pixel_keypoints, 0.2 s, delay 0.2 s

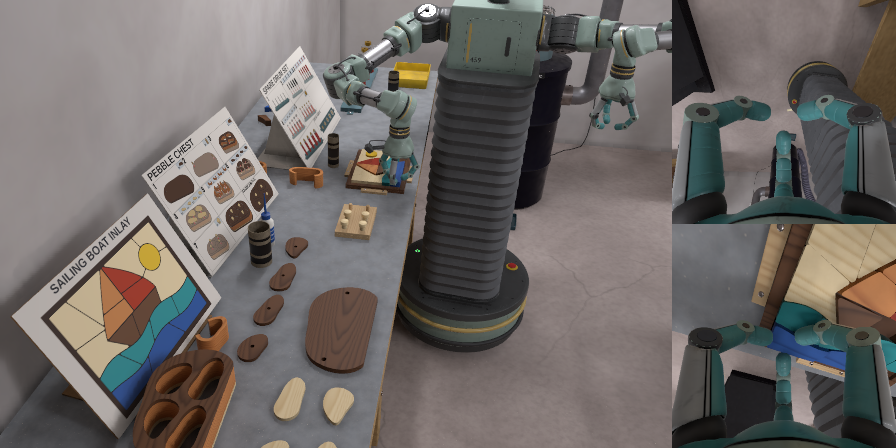R 183 -133 1919, 0 84 54, 32 -51 80, 27, tips 0 -22 132, 20 10 133, -18 10 133. L 763 -272 1774, 0 83 55, -93 20 -30, 33, tips 0 24 133, 21 -12 133, -21 -13 133. Base. Camera 981, 0 -83 -55

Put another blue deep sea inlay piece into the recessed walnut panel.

R561381500557439502561430498t500501499i498499499m502500500 L779293500760356499777352501i500500500m500500500 B500500500
